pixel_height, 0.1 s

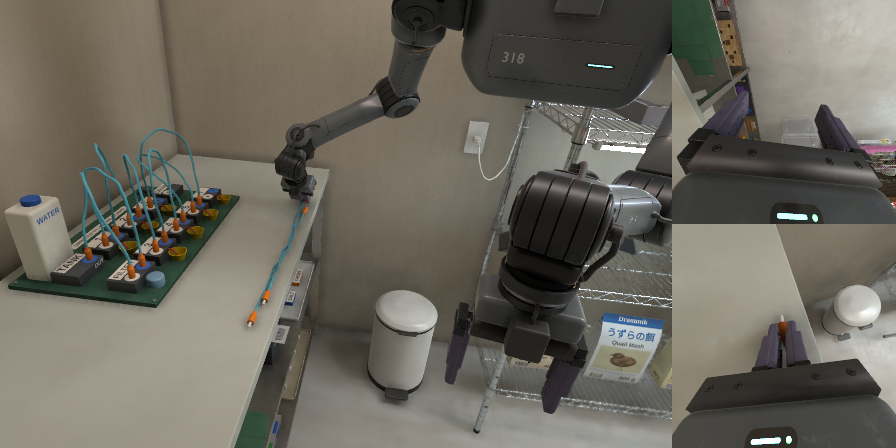R -66 567 1210, 17 75 64, 97 1 -26, 12. L 206 364 321, 0 100 0, 95 0 -32, 94. Base. Camera 590, 3 48 88, 100 -6 0

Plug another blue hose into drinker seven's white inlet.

R300188053490510513488 L499380226 B500500500
